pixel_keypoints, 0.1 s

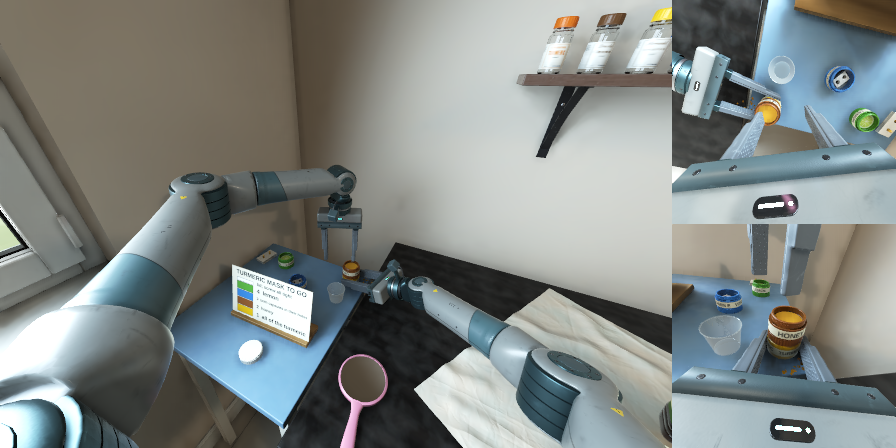R 53 184 868, -71 -2 71, 66 -39 65, 57. L 12 103 814, 0 86 51, -100 -3 6, 76. Base. Camera 617, 0 -86 -51

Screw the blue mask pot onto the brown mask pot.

R543587500508586504520570497 L491503497478557468505544524 B500500500
